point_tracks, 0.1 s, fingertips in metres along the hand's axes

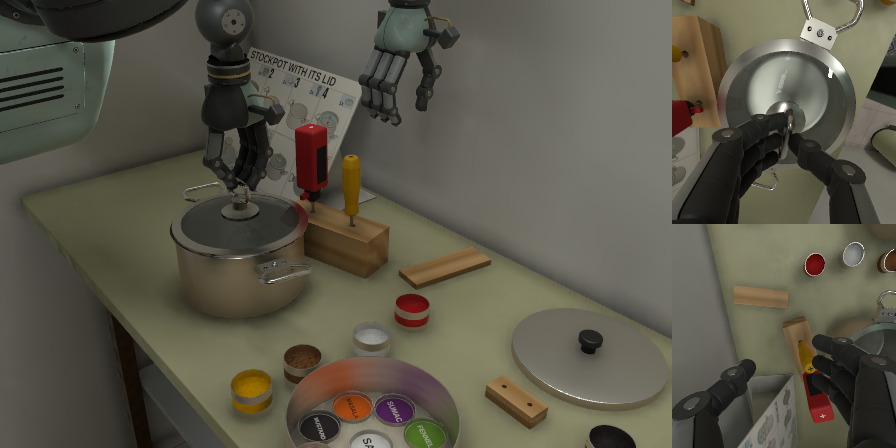R 102 -178 966, 0 88 47, -77 30 -56, 58, tips 0 -39 145, 23 37 146, 0 37 146, -23 37 146. L -148 -71 965, 0 87 49, -68 36 -64, 3, tips 0 13 145, 23 -6 147, 0 -8 146, -23 -12 147. Base. Camera 588, 0 -88 -47
0: (407.1, 23.1, 0.909)
1: (420.8, 100.1, 0.988)
2: (383.8, 110.1, 0.944)
3 thumb: (0.000, -0.039, 0.145)
4 index: (0.023, 0.037, 0.146)
5 middle: (0.000, 0.037, 0.146)
6 ring: (-0.023, 0.037, 0.146)
10: (230.5, 98.5, 0.907)
11: (231.1, 178.1, 0.958)
12: (243.0, 173.3, 0.973)
13 thumb: (0.000, 0.013, 0.145)
14 index: (0.023, -0.006, 0.147)
15 middle: (0.000, -0.008, 0.146)
16 ring: (-0.023, -0.012, 0.147)
base: (0.000, 0.000, 0.000)

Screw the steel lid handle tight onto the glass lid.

0: (407.2, 23.2, 0.909)
1: (420.9, 100.2, 0.988)
2: (383.9, 110.3, 0.944)
4 index: (0.023, 0.038, 0.146)
6 ring: (-0.023, 0.038, 0.146)
10: (230.7, 98.1, 0.907)
11: (231.5, 177.5, 0.959)
12: (242.8, 173.0, 0.973)
13 thumb: (0.000, 0.013, 0.144)
14 index: (0.023, -0.007, 0.147)
15 middle: (0.000, -0.007, 0.146)
16 ring: (-0.023, -0.013, 0.147)
